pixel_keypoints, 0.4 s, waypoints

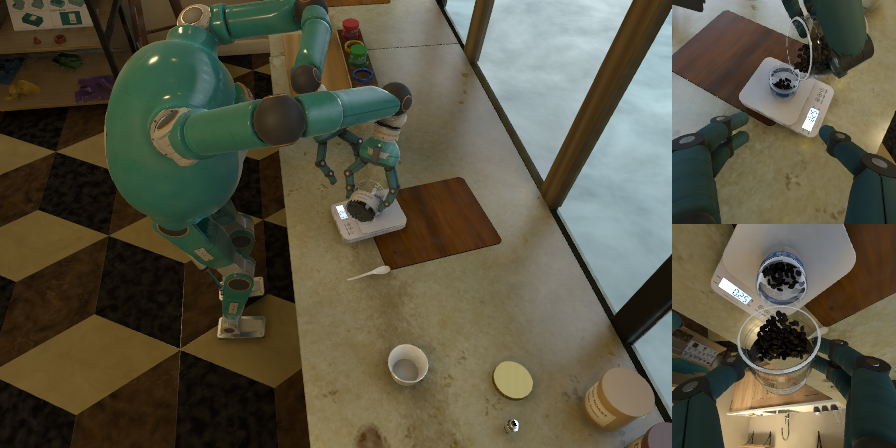R 74 -58 1152, -23 90 38, 91 33 -23, 62, tips 0 -43 145, 12 37 146, -12 36 146. L 26 -138 1235, 41 85 33, -73 52 -44, 78, tips 0 48 146, 12 -46 147, -12 -47 146. Base. Camera 983, 1 -63 -78

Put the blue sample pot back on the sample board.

R537401471515461496542474498t500539488i500468491m500469491 L489351500494432499524402501t500501500i500500500m500501501 B500500500
